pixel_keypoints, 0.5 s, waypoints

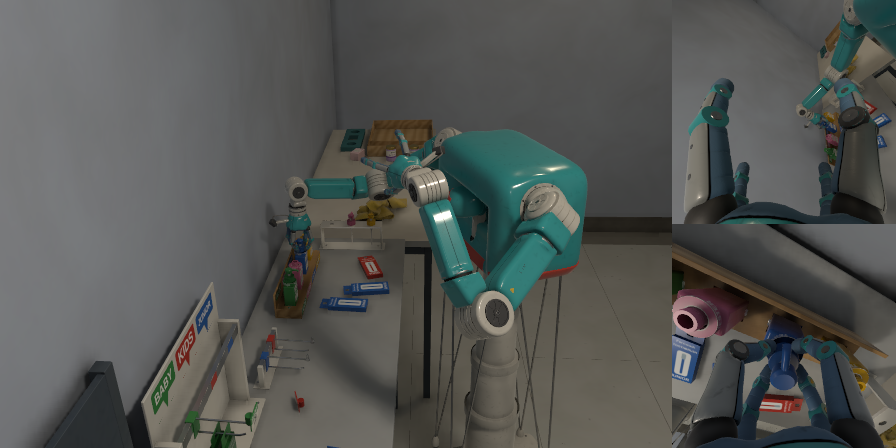R -123 78 2201, 4 90 42, 45 -39 80, 28, tips 0 -21 123, 21 0 124, 0 21 123, -21 0 123. L 137 -147 1545, -27 -34 90, 95 5 30, 126, tips 0 73 123, 73 0 123, 0 -73 123, -73 0 123. Base. Camera 1956, -5 -90 -43

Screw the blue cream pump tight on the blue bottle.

R461485500459541493468525507t500483499i516500499m500516500r485500500 L574428500 B500500500
